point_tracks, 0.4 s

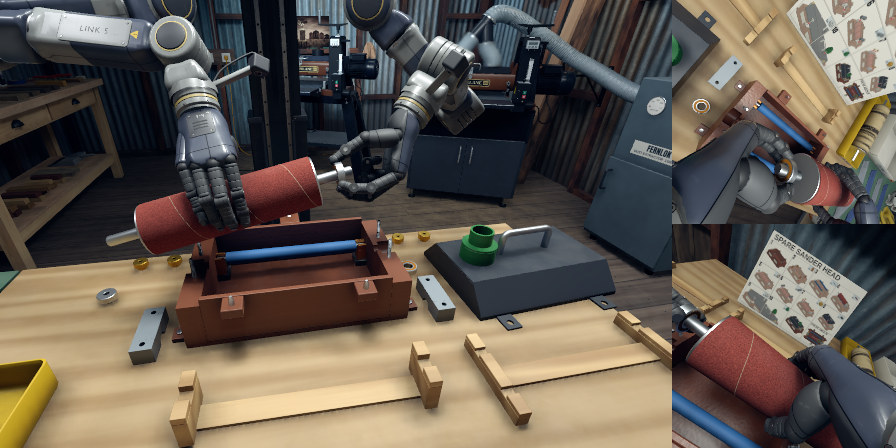R -142 -28 517, 17 85 50, 26 45 -85, 66, tips 14 9 125, 20 90 127, 3 90 126, -13 91 121, -28 99 105. L 9 -76 525, -95 30 -9, -29 -95 -7, 26, tips 8 -26 123, 24 -65 125, 6 -68 126, -10 -43 56, -22 -42 51. Base. Camera 397, 0 -88 -48
0: (209.2, 123.3, 0.456)
1: (237.4, 193.0, 0.553)
2: (238.9, 216.9, 0.480)
3: (0.014, 0.009, 0.125)
4: (0.020, 0.090, 0.127)
5: (0.003, 0.090, 0.126)
6: (-0.013, 0.091, 0.121)
7: (-0.028, 0.099, 0.105)
10: (416.0, 149.3, 0.535)
11: (336.8, 157.1, 0.523)
12: (345.7, 186.6, 0.526)
13: (0.008, -0.026, 0.123)
14: (0.024, -0.065, 0.125)
15: (0.006, -0.068, 0.126)
16: (-0.010, -0.043, 0.056)
17: (-0.022, -0.042, 0.051)
base: (0.000, 0.000, 0.000)

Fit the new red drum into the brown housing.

0: (209.6, 119.7, 0.456)
1: (237.8, 192.2, 0.545)
2: (239.1, 211.3, 0.485)
3: (0.018, 0.059, 0.110)
4: (0.021, 0.069, 0.126)
5: (0.004, 0.070, 0.122)
6: (-0.012, 0.082, 0.121)
7: (-0.028, 0.100, 0.105)
10: (413.5, 149.5, 0.535)
11: (336.8, 163.2, 0.516)
12: (340.7, 181.0, 0.535)
13: (0.019, -0.056, 0.113)
14: (0.022, -0.050, 0.119)
15: (0.006, -0.051, 0.120)
17: (-0.021, -0.042, 0.051)
